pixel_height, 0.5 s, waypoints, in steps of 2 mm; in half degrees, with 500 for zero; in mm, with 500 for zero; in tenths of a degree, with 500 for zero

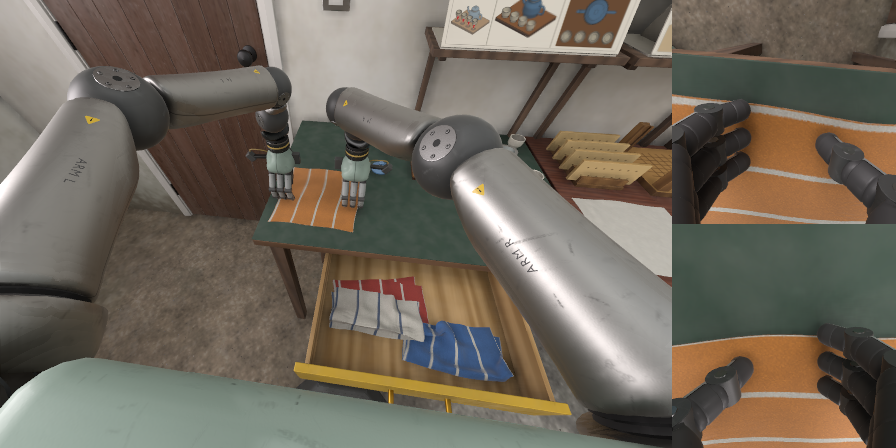R 55 529 533, 0 100 -1, -13 -1 -99, 49, tips 0 -33 145, 23 33 147, 0 33 147, -23 33 147. L -153 529 566, 0 100 -1, 12 1 99, 49, tips 0 34 144, 23 -33 146, 0 -33 146, -23 -33 146. Base. Camera 1331, 0 78 62, 100 0 0

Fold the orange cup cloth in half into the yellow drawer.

R353197396500500500503t500497500i500500500m500500500r500500500 L287189397500500500501t500501500i500499500m500499500r500499500 B500500500
